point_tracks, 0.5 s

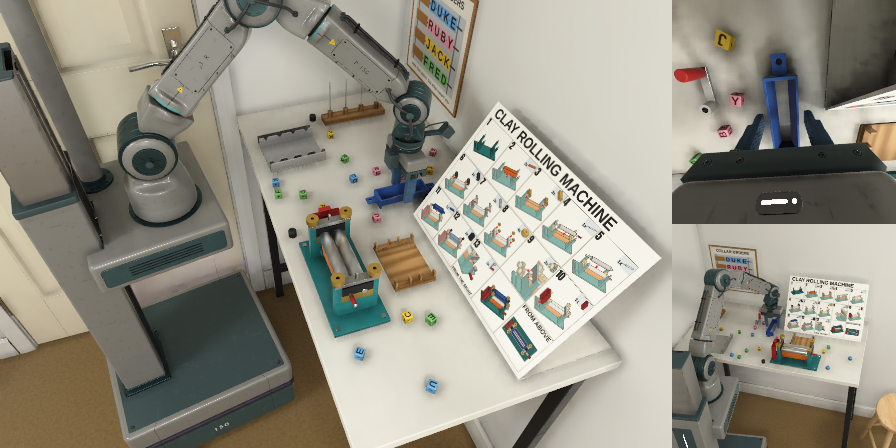R 152 -82 1149, 0 70 71, 32 67 -66, 56. Camera 796, 0 -70 -72
0: (406.4, 144.7, 1.064)
1: (394.4, 177.0, 1.175)
2: (408.1, 197.9, 1.124)

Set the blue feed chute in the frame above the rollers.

0: (405.7, 146.7, 1.066)
1: (397.6, 183.7, 1.165)
2: (404.1, 193.8, 1.141)
